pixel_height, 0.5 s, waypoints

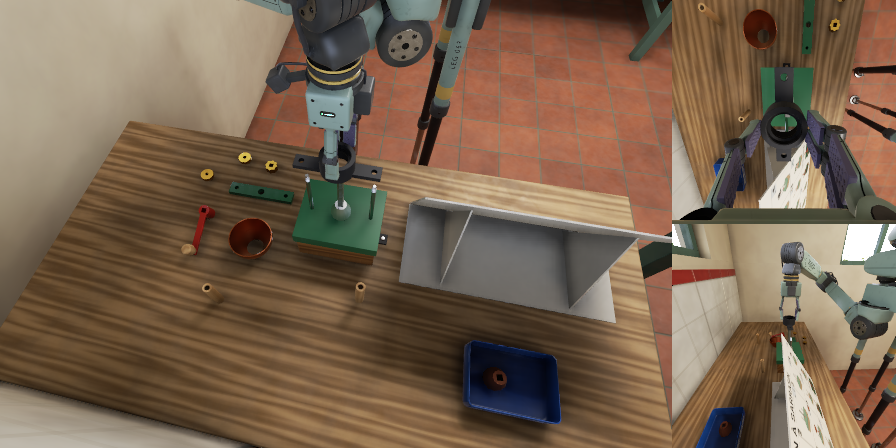R -9 440 354, 0 100 -1, 21 1 98, 56. Base. Camera 725, -2 89 46, 100 2 0

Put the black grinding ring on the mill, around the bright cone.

R339162253501500499491 B500500500
